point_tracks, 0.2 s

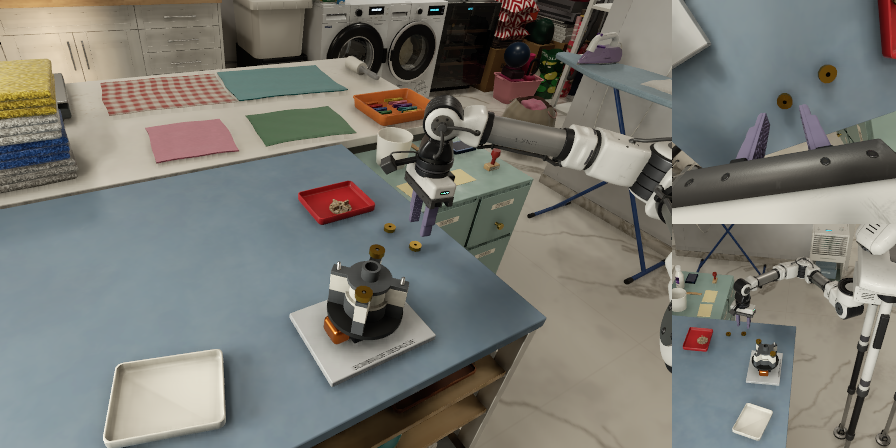R 170 -2 880, -6 81 59, -30 -58 76, 40. Base. Camera 582, 7 -80 -60
0: (430.6, 170.0, 0.809)
1: (426.0, 230.8, 0.857)
2: (412.7, 213.6, 0.903)
base: (0.000, 0.000, 0.000)

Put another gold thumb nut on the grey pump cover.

0: (429.4, 177.3, 0.819)
1: (427.4, 236.2, 0.870)
2: (408.6, 220.2, 0.910)
